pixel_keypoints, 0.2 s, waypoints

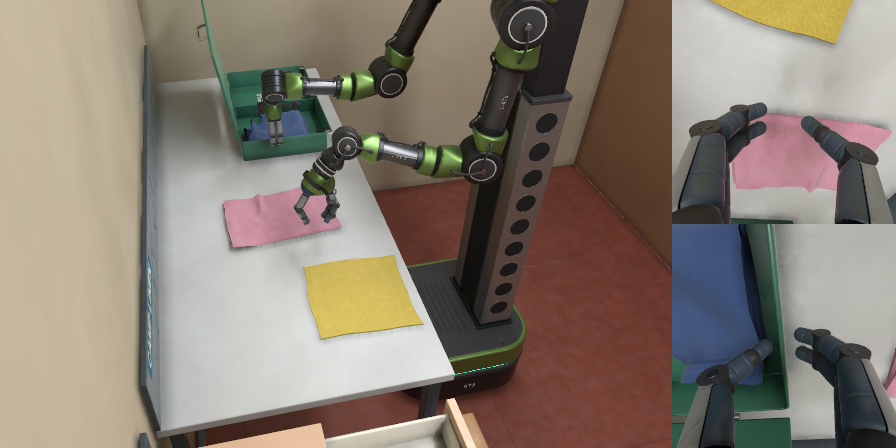R -199 -277 1991, -1 76 65, 24 63 -74, 24, tips 0 -21 145, 12 20 146, -12 20 146. L -54 -18 1669, -6 77 63, -92 19 -33, 37, tips 0 28 146, 12 -27 147, -12 -27 147. Base. Camera 1953, 1 -76 -65

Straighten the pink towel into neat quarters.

R436311490436354492440367488t500498500i500502500m500502500 L481435500471492501488486499t500500500i500500500m500500500 B500500500
